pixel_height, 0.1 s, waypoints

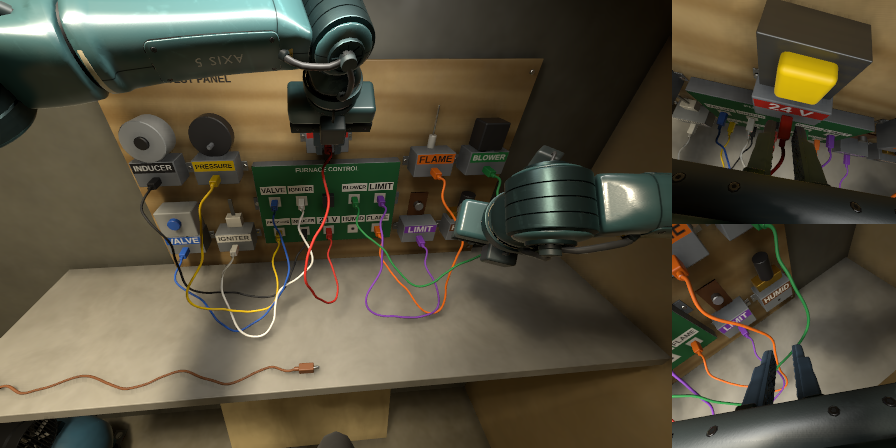R 235 271 338, 25 71 66, 93 1 -37, 20. L -13 158 449, -6 77 64, 100 1 9, 20. Base. Head 0 35. Camera 479, 0 58 81, 100 0 0

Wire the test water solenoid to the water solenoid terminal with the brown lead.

R482239207 L328145322499499499500 B500500500 E499500
